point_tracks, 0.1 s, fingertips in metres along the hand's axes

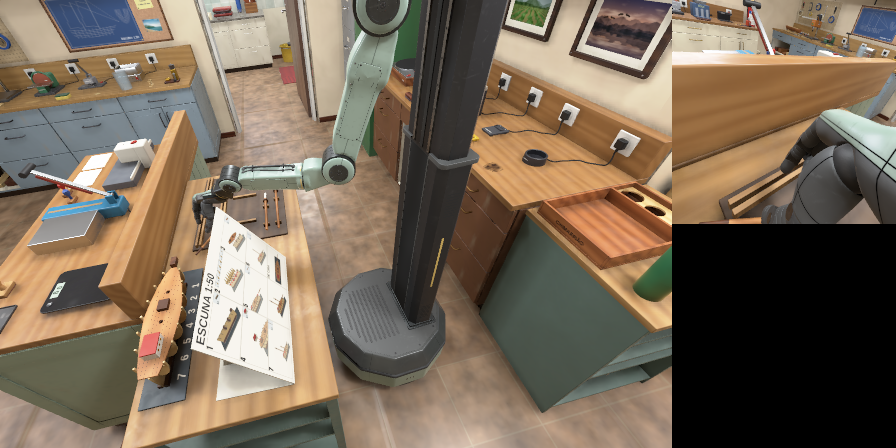R -486 1 1108, -24 86 46, -72 -47 50, 28, tips 19 23 149, 20 88 150, 8 52 89, -14 49 79. Base. Camera 796, -7 -73 -68
0: (203.5, 193.7, 1.053)
1: (205.5, 226.3, 1.096)
2: (198.9, 220.2, 1.120)
3 thumb: (0.019, 0.023, 0.149)
4 index: (0.020, 0.088, 0.150)
5 middle: (0.008, 0.052, 0.089)
6 ring: (-0.014, 0.049, 0.079)
base: (0.000, 0.000, 0.000)

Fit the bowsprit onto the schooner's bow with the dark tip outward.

0: (198.8, 196.8, 1.043)
1: (201.8, 230.1, 1.080)
2: (194.8, 226.5, 1.095)
3 thumb: (0.019, 0.031, 0.149)
4 index: (0.020, 0.083, 0.150)
